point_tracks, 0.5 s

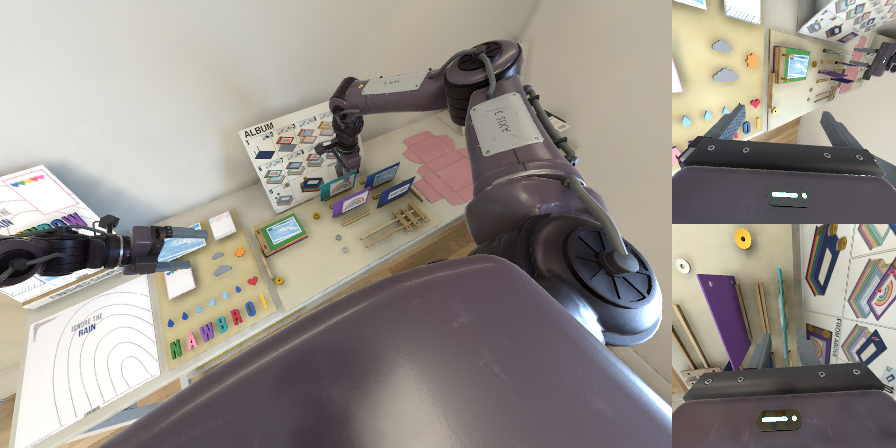R 25 -177 791, -4 47 88, -50 -77 39, 36. L -352 65 552, 61 7 79, 61 -68 -41, 110. Base. Head -31 58. Camera 700, 0 -53 -85
0: (344.9, 146.7, 0.685)
1: (346.3, 178.4, 0.780)
2: (338.1, 167.5, 0.801)
10: (126.6, 250.2, 0.458)
11: (201.7, 231.9, 0.526)
12: (183.3, 264.9, 0.579)
base: (0.000, 0.000, 0.000)
head: (-0.537, 1.012)

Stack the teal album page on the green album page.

0: (344.3, 153.0, 0.708)
1: (343.1, 179.5, 0.810)
2: (340.2, 175.7, 0.818)
10: (126.7, 250.2, 0.458)
11: (201.7, 231.8, 0.526)
12: (183.4, 264.8, 0.579)
